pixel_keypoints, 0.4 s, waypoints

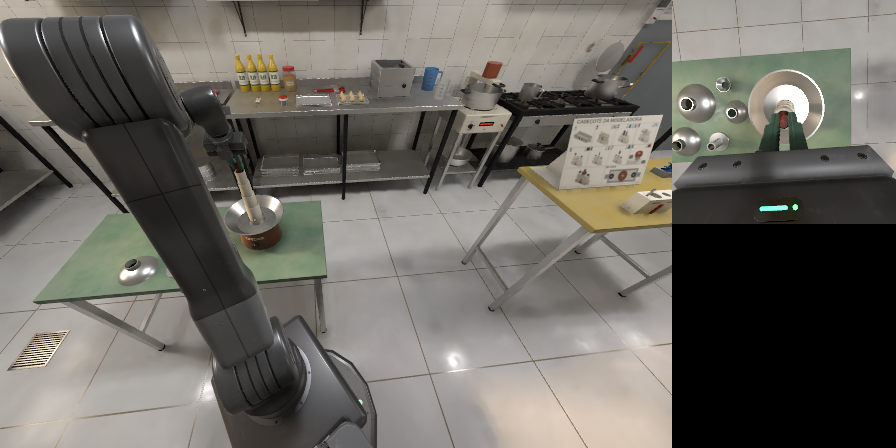R -329 -195 748, -4 43 90, 99 -9 9, 11. Base. Camera 1484, 0 -69 -72

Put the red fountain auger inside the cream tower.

R388373506394414504410413506 B500500500
